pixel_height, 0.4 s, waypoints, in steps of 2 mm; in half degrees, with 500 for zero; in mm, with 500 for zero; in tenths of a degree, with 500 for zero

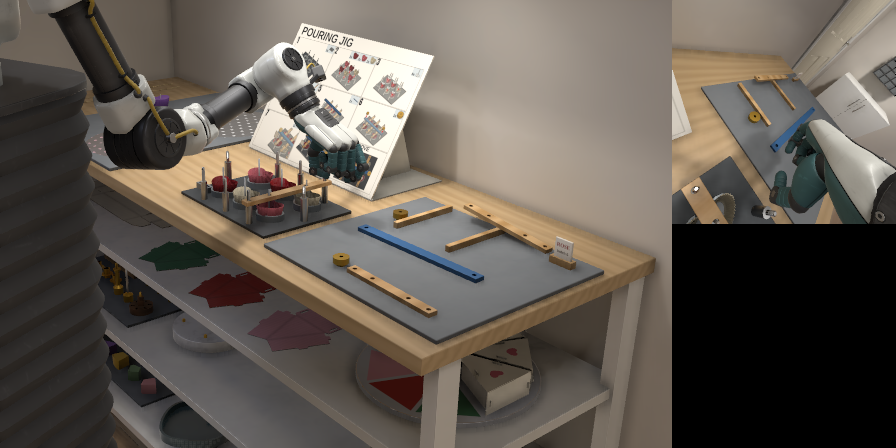R 9 562 1557, 0 100 0, 88 0 -48, 16, tips 17 25 106, 17 69 107, 6 44 74, -10 41 66, -21 39 59. Base. Camera 1447, 1 38 92, 100 -1 0

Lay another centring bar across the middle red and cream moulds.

R336182442500500500501t500500500i500500500m500500500r500500500l500500500 B462429560
